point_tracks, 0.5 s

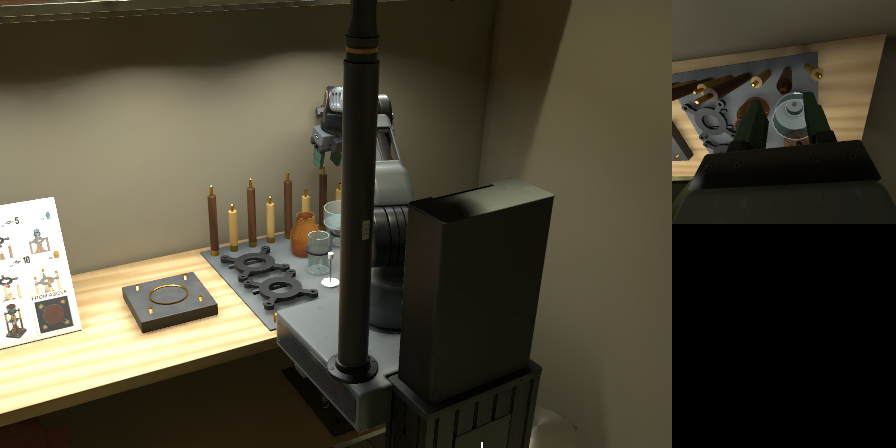R -25 -174 1977, -17 77 62, 84 -21 49, 44. Base. Camera 880, 2 -91 -41
0: (333.4, 122.1, 1.903)
1: (315.7, 161.4, 1.961)
2: (335.7, 157.5, 1.993)
base: (0.000, 0.000, 0.000)

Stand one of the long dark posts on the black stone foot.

0: (332.0, 128.1, 1.915)
1: (314.5, 166.6, 1.975)
2: (334.3, 162.5, 2.007)
base: (0.000, 0.000, 0.001)
